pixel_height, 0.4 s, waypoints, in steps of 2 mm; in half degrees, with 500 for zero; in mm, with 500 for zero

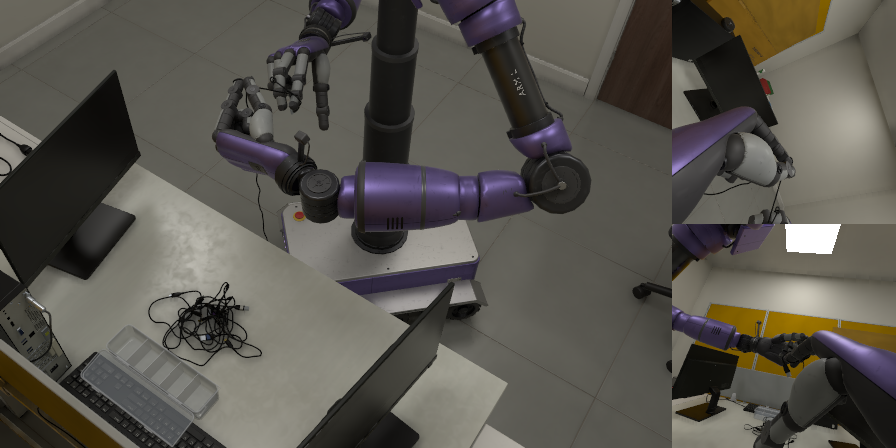R -52 1223 1353, 2 49 -87, -44 -78 -45, 168, tips 26 -18 216, 38 174 221, 11 181 220, -17 70 115, -37 68 105. L -186 1038 1224, -8 -18 98, 97 -26 3, 0, tips 26 -71 219, 29 -91 220, 11 -79 109, -18 -75 98, -39 -73 89. Camera 2286, 1 78 63, 100 -2 0

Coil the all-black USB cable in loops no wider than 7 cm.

R308112530499498504491t500500500i507498501m500503499r500499500l500500499 L241087626500498501500t504469489i505529488m500500500r500500499l501500500
